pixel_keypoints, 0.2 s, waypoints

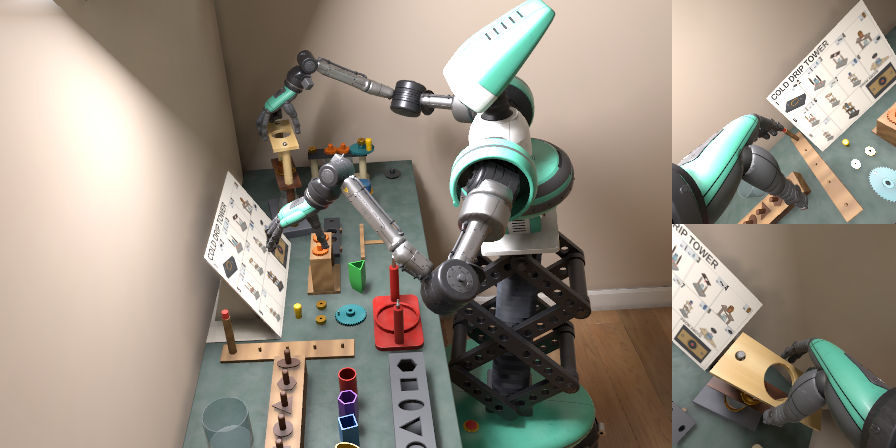R -162 -269 2127, 9 84 53, -98 19 -12, 84, tips 14 -2 125, 24 96 126, 7 97 125, -10 41 59, -22 41 53. L -82 43 1633, 8 84 54, 98 5 -21, 96, tips 15 12 123, 21 -106 124, 4 -106 125, -12 -107 122, -28 -104 102. Base. Camera 1226, -8 -84 -54

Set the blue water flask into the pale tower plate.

R439306500463358500426367500t500499500i500501500m500501500r500499505l501499504 L457458499488529499439524499 B500499500
